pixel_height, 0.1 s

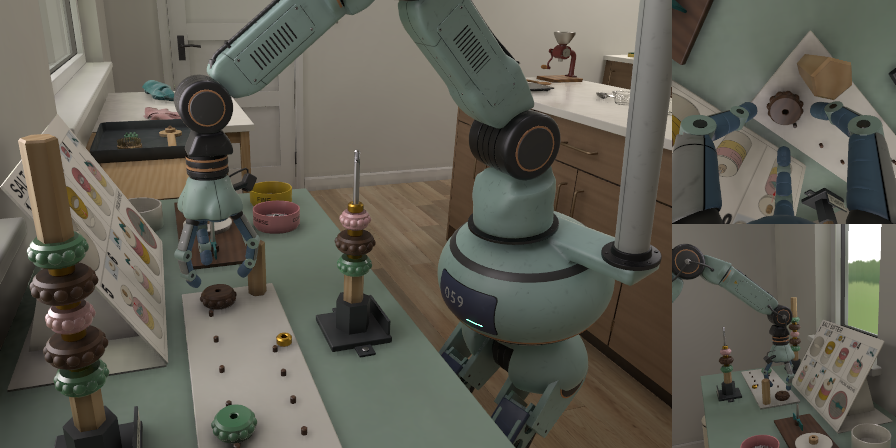R -183 391 791, 0 100 -1, 48 0 -87, 69, tips 0 -43 147, 37 21 147, -37 21 147. Camera 460, 0 37 93, 100 -1 0

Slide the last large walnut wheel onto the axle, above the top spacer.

R214269066500500500500t500500500i499500500m501500500
